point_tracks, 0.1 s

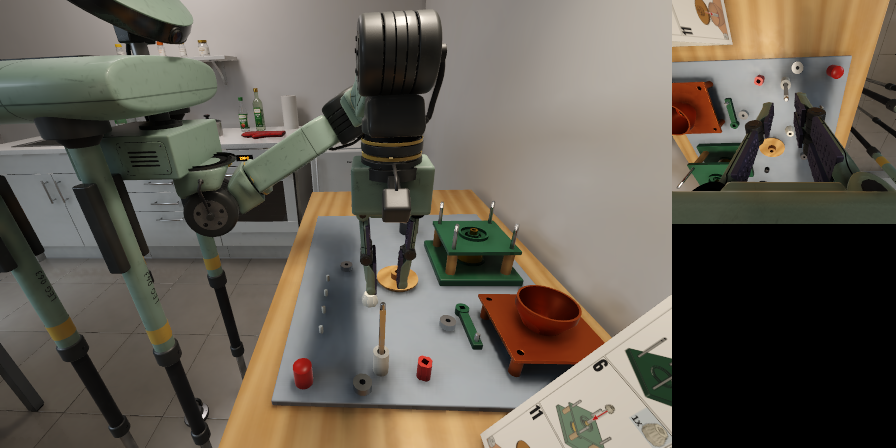R 65 63 393, 4 89 45, -99 0 10, 26. Base. Camera 429, -4 -89 -45
0: (389.2, 183.7, 0.338)
1: (404.1, 272.6, 0.390)
2: (367.9, 271.9, 0.395)
base: (0.000, 0.000, 0.000)

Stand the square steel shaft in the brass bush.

0: (385.8, 192.6, 0.337)
1: (400.9, 281.0, 0.388)
2: (364.6, 280.1, 0.393)
